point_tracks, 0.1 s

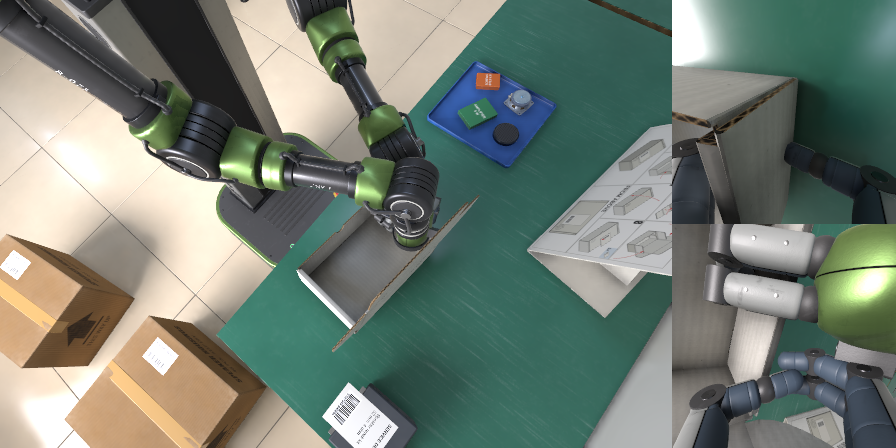R 187 -8 797, 41 -11 91, 24 -95 -22, 0, tips 0 6 120, 12 4 130, -12 4 130. L 134 -4 869, -9 66 74, 72 -47 51, 3, tips 0 8 125, 12 -13 129, -12 -12 129. Base. Camera 846, -11 -32 -94
0: (412.7, 225.8, 0.688)
1: (424.3, 223.7, 0.800)
2: (427.2, 214.5, 0.795)
3: (0.000, 0.006, 0.120)
4: (0.012, 0.004, 0.130)
5: (-0.012, 0.004, 0.130)
10: (407.2, 181.7, 0.780)
11: (398.0, 219.0, 0.875)
12: (391.4, 223.8, 0.863)
13: (0.000, 0.008, 0.125)
14: (0.012, -0.013, 0.129)
15: (-0.012, -0.012, 0.129)
base: (0.000, 0.000, 0.000)

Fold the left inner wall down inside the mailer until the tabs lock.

0: (415.1, 222.2, 0.680)
1: (425.5, 220.7, 0.792)
2: (428.8, 211.4, 0.787)
3: (0.000, -0.005, 0.130)
10: (406.6, 183.0, 0.781)
11: (396.9, 220.4, 0.875)
12: (391.2, 224.6, 0.865)
13: (0.000, -0.007, 0.113)
14: (0.012, 0.000, 0.122)
15: (-0.012, 0.000, 0.123)
